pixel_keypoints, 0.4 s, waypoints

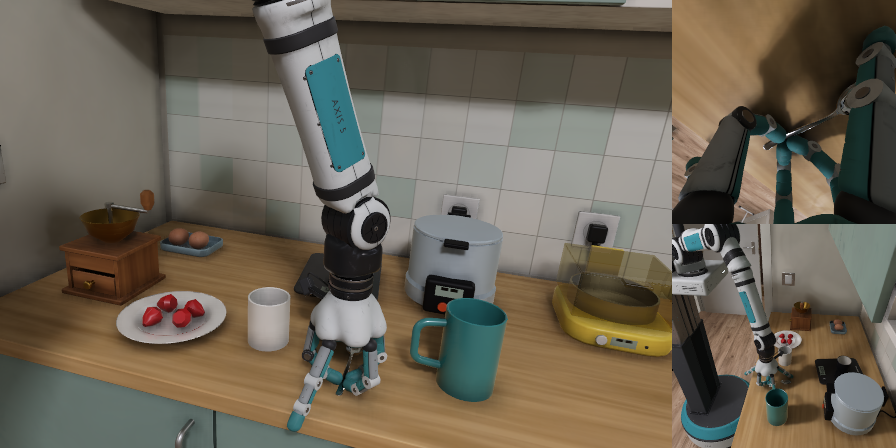R 11 233 671, -6 95 30, 96 13 -23, 6, tips 0 -10 132, 110 -36 132, 7 9 133, -7 9 133, -110 -36 132. Camera 1324, 6 -95 -30

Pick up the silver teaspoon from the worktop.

R513602488501713487514716489t500503498i500500501m497497498r502496498l500500501
